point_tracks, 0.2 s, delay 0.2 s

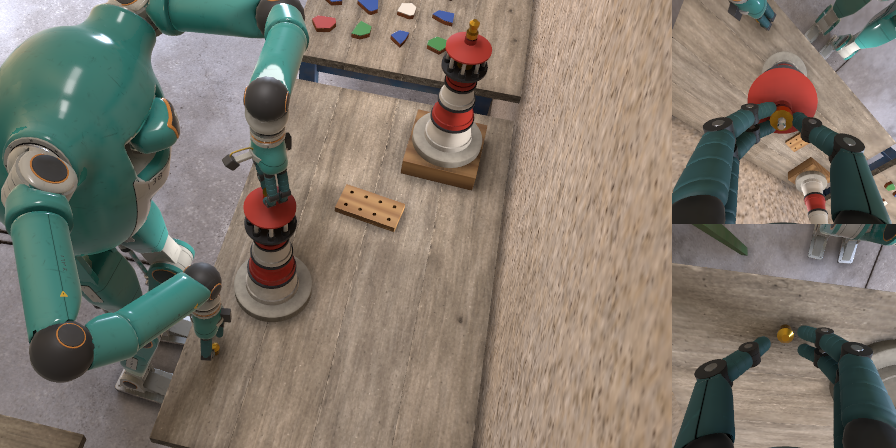R -253 240 1600, -5 58 81, 5 -81 58, 30, tips 0 -24 145, 12 23 146, -12 23 147. L -123 -62 1447, -5 59 81, -45 -74 51, 15, tips 0 16 145, 12 -16 146, -12 -16 146. Base. Camera 1504, 4 -58 -82
0: (205.9, 312.2, 1.502)
1: (209.3, 351.9, 1.586)
2: (212.9, 330.0, 1.615)
3: (0.000, -0.024, 0.145)
4: (0.012, 0.023, 0.146)
5: (-0.012, 0.023, 0.147)
10: (267.0, 145.7, 1.350)
11: (264.4, 182.4, 1.456)
12: (272.1, 196.1, 1.438)
13: (0.000, 0.016, 0.145)
14: (0.012, -0.016, 0.146)
15: (-0.012, -0.016, 0.146)
base: (0.000, 0.000, 0.000)

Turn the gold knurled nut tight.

0: (206.1, 312.1, 1.503)
1: (209.4, 351.8, 1.586)
2: (213.0, 330.0, 1.615)
10: (268.6, 145.7, 1.350)
11: (269.3, 184.6, 1.453)
12: (269.6, 193.5, 1.441)
13: (0.000, 0.007, 0.142)
14: (0.012, -0.007, 0.143)
15: (-0.012, -0.009, 0.144)
